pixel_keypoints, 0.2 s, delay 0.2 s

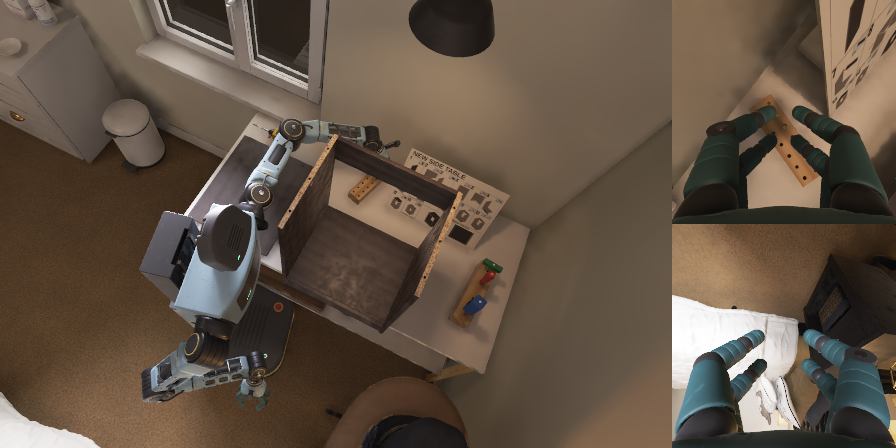R -305 644 1592, -17 79 59, 97 22 -1, 40, tips 19 -28 131, 19 28 131, -19 28 131, -19 -28 131. L 201 -252 1812, 33 30 90, 20 90 -38, 15, tips 19 16 131, 19 -16 131, -19 -15 131, -19 16 131. Base. Camera 2448, 8 -40 -91

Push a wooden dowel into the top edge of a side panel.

R418734500407759500425766500t500500500i500500500m500500500r500499500 L536401532543422531542415529t500500499i500501500m500500499r500500500
